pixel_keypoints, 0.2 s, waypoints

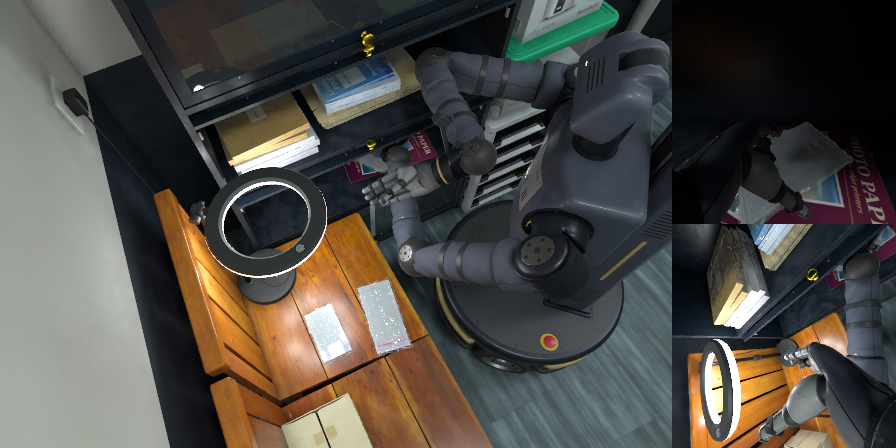R 86 -62 955, -84 54 -7, -21 -20 96, 96, tips 15 -12 123, 21 106 124, 4 106 125, -13 107 122, -28 104 102. L 166 -267 1449, 32 -4 95, 76 61 -23, 72, tips 16 13 123, 15 -106 124, 6 -43 74, -10 -40 66, -22 -39 59. Camera 1552, -9 -48 -87

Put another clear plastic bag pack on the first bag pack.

R584412500t500500500i500500500r500500500 L547383477565401483539373478t500500500i500500500m500500500r500500500l500500500
